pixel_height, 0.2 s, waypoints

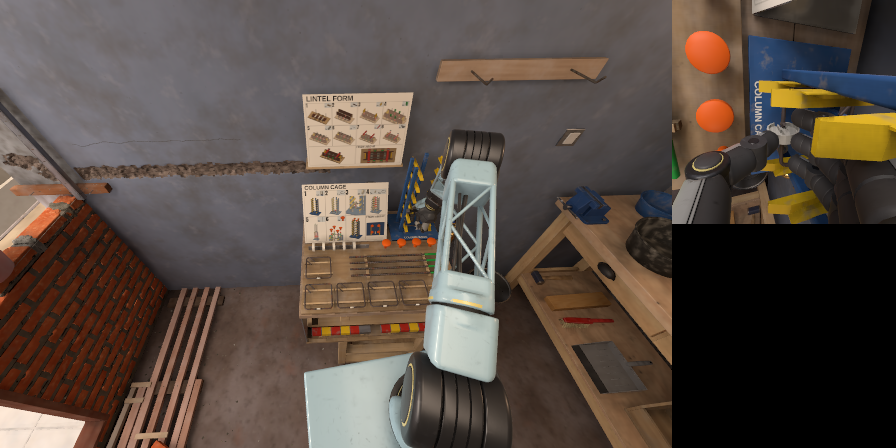R 412 964 896, -2 95 32, -5 -32 95, 13, tips 0 -18 176, 30 16 178, 0 18 178, -30 17 178. Base. Camera 1079, 0 74 68, 100 0 0

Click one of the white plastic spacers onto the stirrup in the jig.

R418223103500500500499t500499500i500500500m500499500r500500500 B500500501
